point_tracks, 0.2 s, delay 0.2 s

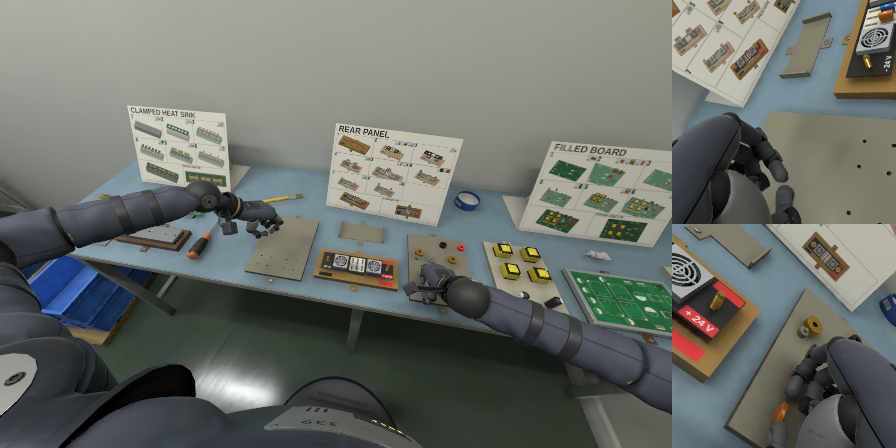R 249 188 642, 0 66 75, 12 -75 65, 14, tips 18 27 106, 17 68 108, 6 43 74, -10 40 66, -22 39 59. L -203 31 679, 0 66 75, -82 43 -37, 0, tips 18 -37 107, 19 -56 108, 6 -43 74, -10 -40 66, -22 -39 60. Base. Camera 1427, 0 -66 -76
0: (436.4, 267.4, 0.551)
1: (422.8, 294.2, 0.631)
2: (421.3, 283.3, 0.653)
3: (0.018, 0.027, 0.106)
4: (0.017, 0.068, 0.108)
5: (0.006, 0.043, 0.074)
6: (-0.010, 0.040, 0.066)
7: (-0.022, 0.039, 0.059)
10: (257.8, 204.6, 0.589)
11: (265.1, 234.5, 0.676)
12: (271.3, 231.6, 0.683)
13: (0.018, -0.037, 0.107)
14: (0.019, -0.056, 0.108)
15: (0.006, -0.043, 0.074)
16: (-0.010, -0.040, 0.066)
17: (-0.022, -0.039, 0.060)
base: (0.000, 0.000, 0.000)

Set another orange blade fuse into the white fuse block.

0: (436.2, 268.3, 0.554)
1: (422.7, 294.9, 0.634)
2: (421.2, 283.9, 0.656)
3: (0.018, 0.027, 0.107)
4: (0.017, 0.067, 0.108)
5: (0.006, 0.044, 0.074)
6: (-0.010, 0.040, 0.065)
10: (257.8, 204.7, 0.589)
11: (265.1, 234.6, 0.676)
12: (271.3, 231.7, 0.683)
14: (0.018, -0.057, 0.108)
15: (0.006, -0.043, 0.073)
16: (-0.010, -0.040, 0.065)
17: (-0.021, -0.039, 0.059)
